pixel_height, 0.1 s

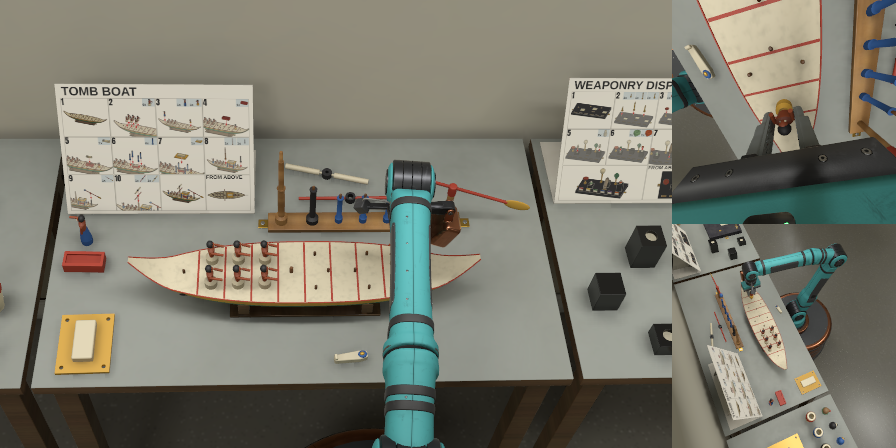R 198 1543 1065, 0 100 0, -5 0 100, 28. Camera 1696, 4 81 59, 100 -5 0

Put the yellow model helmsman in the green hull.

R397252149500501500472
